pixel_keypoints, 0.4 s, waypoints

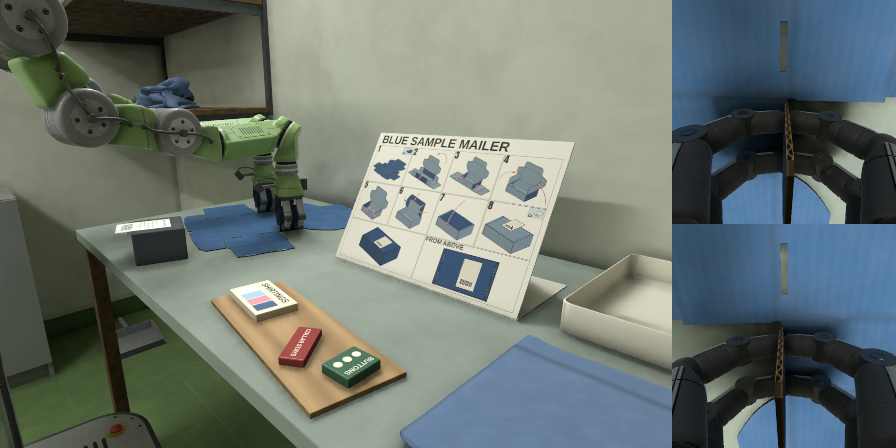R -125 13 1213, 3 96 27, -41 -23 88, 0, tips 18 -8 130, 18 6 130, -18 6 130, -18 -8 130. L -220 -40 1413, 2 96 27, -42 -23 88, 0, tips 18 8 130, 18 -6 129, -18 -6 130, -18 8 129. Base. Camera 1141, -2 -96 -27

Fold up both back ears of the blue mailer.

R455439514460505511455502515t500505497i500489494m500489494r500511494 L423423502424478502427480503t500496498i500508495m500509495r500491496 B500500500
